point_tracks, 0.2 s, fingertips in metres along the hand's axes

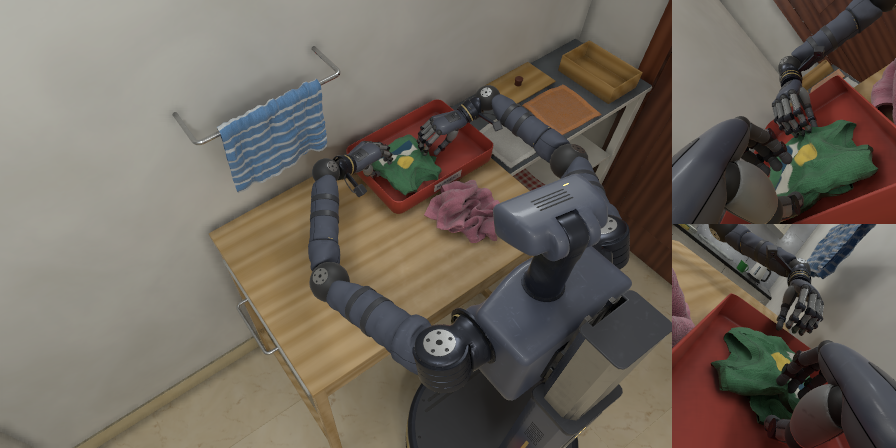R 290 -222 1659, -39 69 61, -83 4 -56, 34, tips 15 24 124, 21 73 125, 5 72 125, -13 71 121, -28 73 109. L 134 -165 1582, 44 22 87, -61 78 12, 32, tips 15 -23 124, 21 -70 125, 4 -70 125, -13 -71 122, -28 -73 109. Base. Camera 2099, -8 -58 -81
0: (450.9, 118.1, 1.586)
1: (436.9, 150.3, 1.674)
2: (423.9, 149.6, 1.644)
3 thumb: (0.015, 0.024, 0.124)
4 index: (0.021, 0.073, 0.125)
5 middle: (0.005, 0.072, 0.125)
6 ring: (-0.013, 0.071, 0.121)
7 little: (-0.028, 0.073, 0.109)
10: (364.9, 152.1, 1.477)
11: (375.8, 172.9, 1.585)
12: (387.0, 158.7, 1.579)
13 thumb: (0.015, -0.023, 0.124)
14 index: (0.021, -0.070, 0.125)
15 middle: (0.004, -0.070, 0.125)
16 ring: (-0.013, -0.071, 0.122)
17 little: (-0.028, -0.073, 0.109)
base: (0.000, 0.000, 0.000)

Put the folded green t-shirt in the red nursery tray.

0: (453.4, 116.0, 1.576)
1: (441.0, 148.1, 1.669)
2: (426.6, 147.8, 1.638)
3 thumb: (0.015, 0.022, 0.124)
4 index: (0.021, 0.075, 0.126)
6 ring: (-0.013, 0.072, 0.121)
7 little: (-0.028, 0.074, 0.109)
10: (363.0, 153.7, 1.466)
11: (373.4, 175.1, 1.573)
12: (385.2, 159.8, 1.568)
13 thumb: (0.015, -0.022, 0.124)
14 index: (0.021, -0.071, 0.125)
15 middle: (0.004, -0.072, 0.125)
16 ring: (-0.013, -0.072, 0.122)
17 little: (-0.028, -0.074, 0.109)
